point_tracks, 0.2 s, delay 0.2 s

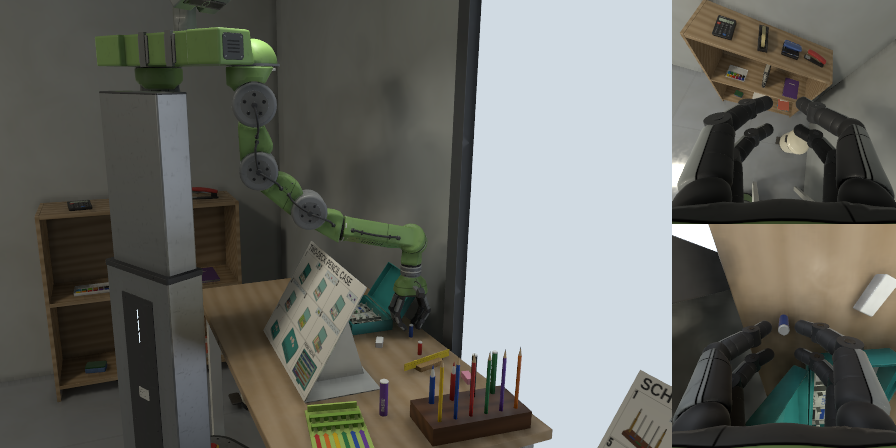R 212 288 1728, 0 97 24, -97 6 -25, 25, tips 19 -21 147, 18 20 147, -18 20 146, -18 -20 146. L -664 -388 2263, -22 48 85, 84 -35 41, 25, tips 18 21 147, 18 -20 147, -18 -20 147, -18 20 147. Base. Camera 1489, 0 -97 -24
0: (409.4, 283.0, 1.700)
1: (415.1, 321.3, 1.734)
2: (400.7, 322.8, 1.723)
3: (0.019, -0.021, 0.147)
4: (0.018, 0.020, 0.147)
5: (-0.018, 0.020, 0.146)
6: (-0.018, -0.020, 0.146)
10: (159.7, 100.6, 2.161)
11: (166.4, 119.6, 2.272)
12: (155.1, 122.9, 2.253)
13: (0.018, 0.021, 0.147)
14: (0.018, -0.020, 0.147)
15: (-0.018, -0.020, 0.147)
16: (-0.018, 0.020, 0.147)
base: (0.000, 0.000, 0.000)

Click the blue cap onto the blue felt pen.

0: (409.5, 283.2, 1.700)
1: (413.5, 321.6, 1.732)
2: (402.6, 322.8, 1.724)
3: (0.019, -0.014, 0.147)
4: (0.018, 0.015, 0.147)
5: (-0.018, 0.015, 0.146)
6: (-0.018, -0.015, 0.146)
10: (159.8, 100.6, 2.161)
11: (166.5, 119.6, 2.272)
12: (155.2, 123.0, 2.254)
14: (0.018, -0.021, 0.147)
15: (-0.018, -0.021, 0.147)
16: (-0.018, 0.021, 0.147)
